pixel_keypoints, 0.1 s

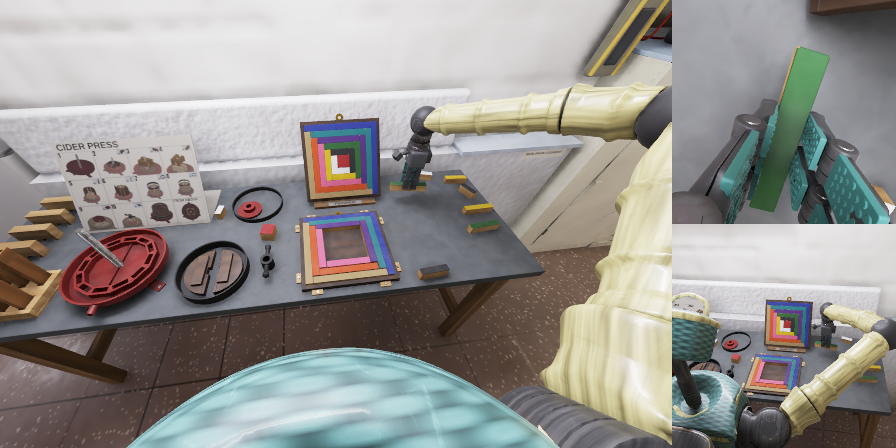R 273 -156 895, 1 67 74, 5 -74 67, 21. Base. Camera 1347, 0 -68 -73

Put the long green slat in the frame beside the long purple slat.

R584397470575445476575438468 B500500500
